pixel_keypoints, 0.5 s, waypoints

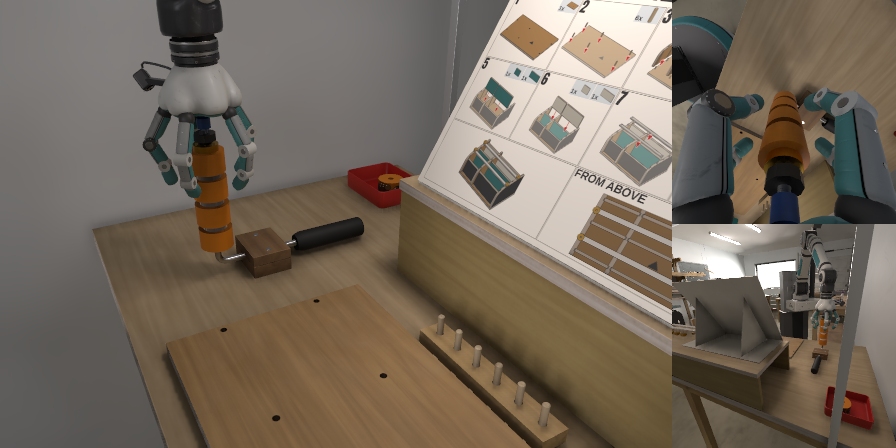R -175 -70 782, 1 89 45, 99 -6 10, 84, tips 0 -50 147, 48 -15 146, 29 41 146, -29 40 146, -48 -15 146. Base. Camera 455, 0 -89 -45

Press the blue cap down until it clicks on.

R364307508334438507413432508i499500500m500500500r500500500l500500500 B500500500
